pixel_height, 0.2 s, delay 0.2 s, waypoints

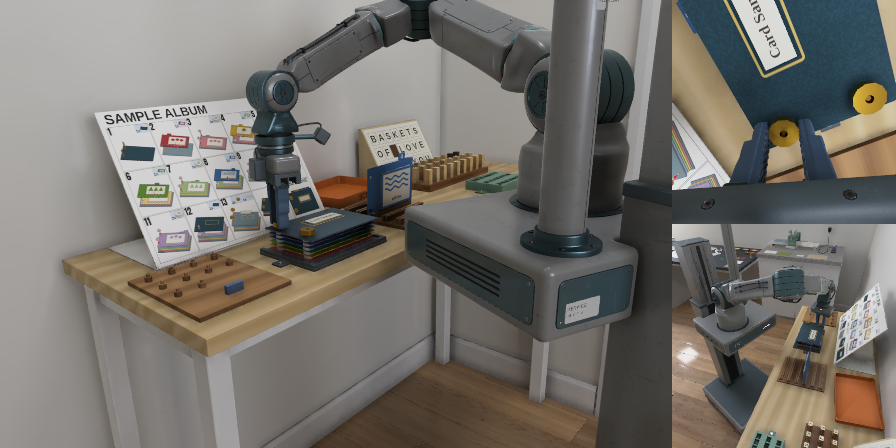R -113 270 935, -2 100 0, 45 1 -89, 25. Base. Camera 338, -1 29 96, 100 4 0

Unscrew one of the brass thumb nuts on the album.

R279218067502525499510 B500500500
